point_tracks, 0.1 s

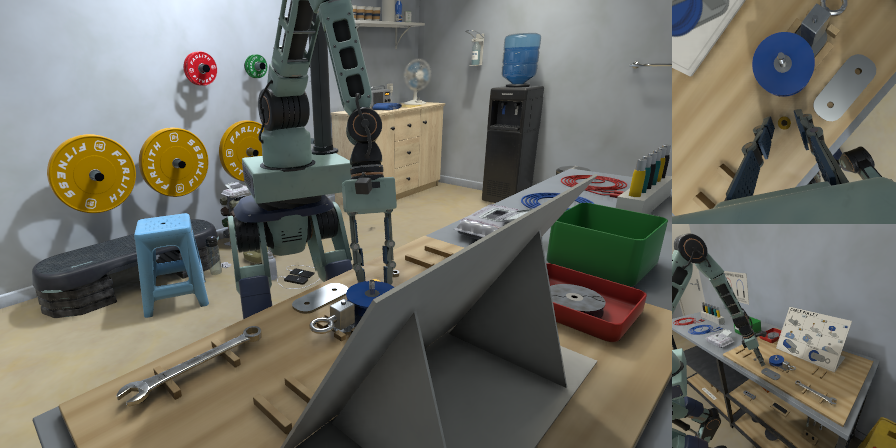R 74 96 837, 8 100 3, -99 8 -9, 38. Base. Camera 424, -4 -94 -35
0: (368.9, 210.8, 0.834)
1: (388.4, 271.6, 0.840)
2: (358.5, 274.3, 0.834)
base: (0.000, 0.000, 0.000)

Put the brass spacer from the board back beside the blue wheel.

0: (368.8, 210.8, 0.834)
1: (378.6, 272.4, 0.838)
2: (368.2, 273.4, 0.836)
